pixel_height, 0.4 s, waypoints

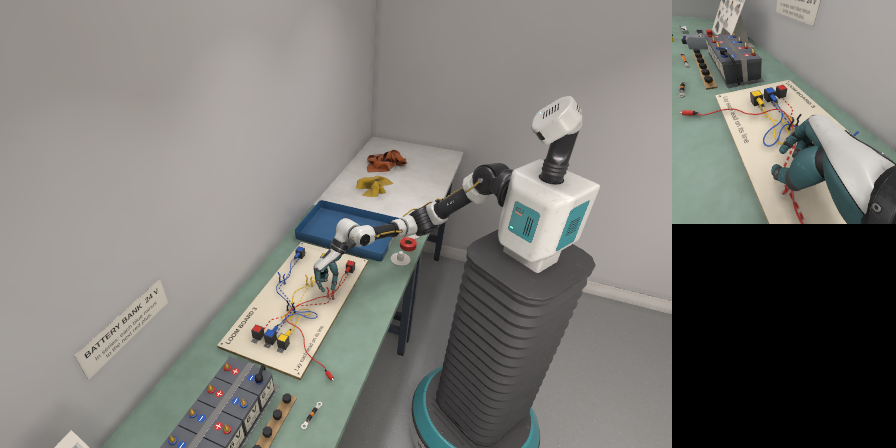R -40 1096 1126, 11 90 -42, -97 0 -25, 9, tips 15 30 125, 15 64 125, 7 44 74, -10 40 66, -22 39 60. Base. Camera 1200, -1 58 81, 100 1 0

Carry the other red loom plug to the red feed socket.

R327286105500500500501t500500500i500500500m500500500r500500500l500500500 B506500528
